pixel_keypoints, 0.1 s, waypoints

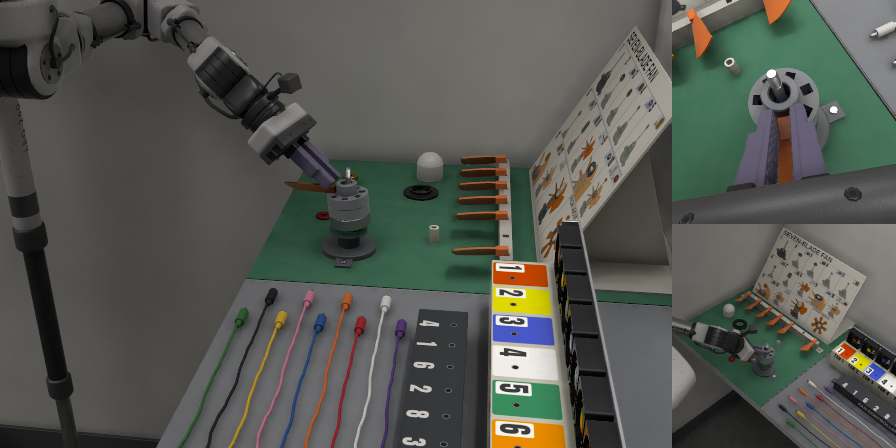R -12 -70 1351, 71 70 -1, -40 40 -83, 11. Base. Camera 1437, -1 -91 -42

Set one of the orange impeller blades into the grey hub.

R435344490494425495489433501 B499499500
